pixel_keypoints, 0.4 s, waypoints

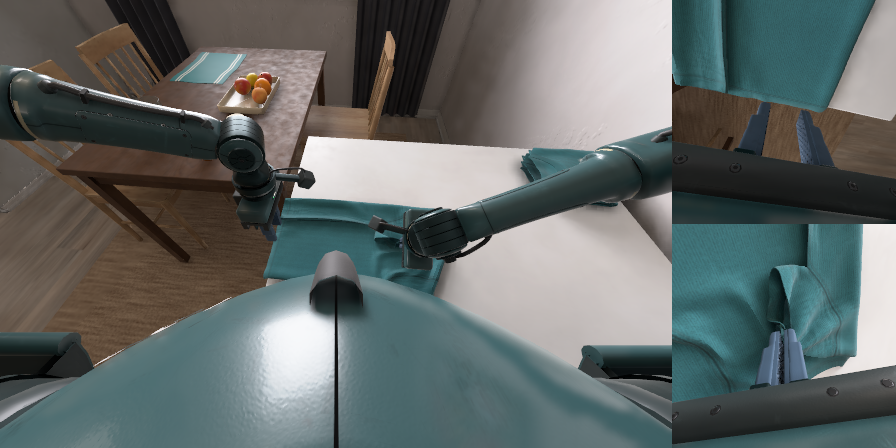R 162 45 544, 5 15 99, 8 -99 15, 4. L -134 9 499, 0 58 81, -9 81 -58, 31. Base. Head 0 54. Camera 1284, 0 -58 -81

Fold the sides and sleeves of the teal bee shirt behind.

R583528498567541500568522500 B500500500
